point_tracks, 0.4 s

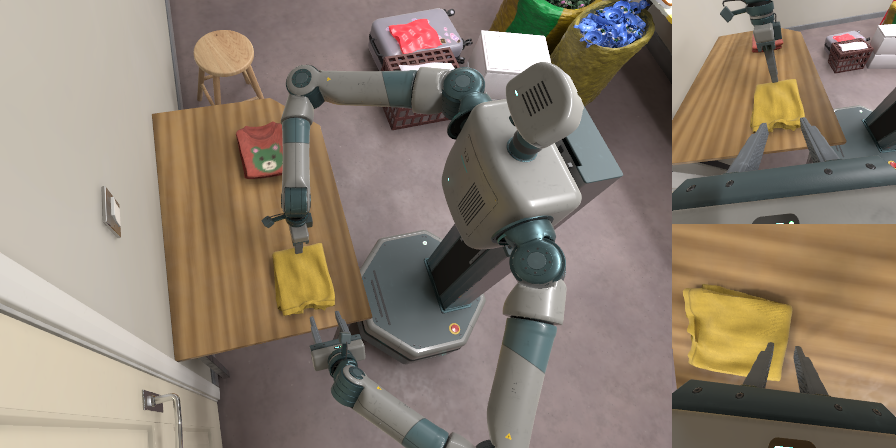R -123 63 1437, -6 48 87, -24 -86 46, 37. L -29 263 1248, -24 -39 89, 97 -19 18, 60. Base. Camera 1387, 8 -42 -90
0: (295.7, 224.7, 1.332)
1: (298.0, 250.8, 1.424)
2: (294.4, 235.0, 1.450)
10: (334.7, 346.1, 1.141)
11: (338.4, 315.3, 1.255)
12: (310.3, 321.8, 1.241)
base: (0.000, 0.000, 0.000)

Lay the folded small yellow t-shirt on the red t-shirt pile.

0: (296.0, 227.9, 1.352)
1: (298.3, 253.4, 1.443)
2: (294.7, 237.7, 1.470)
10: (334.6, 346.0, 1.141)
11: (338.4, 315.3, 1.255)
12: (310.3, 321.7, 1.241)
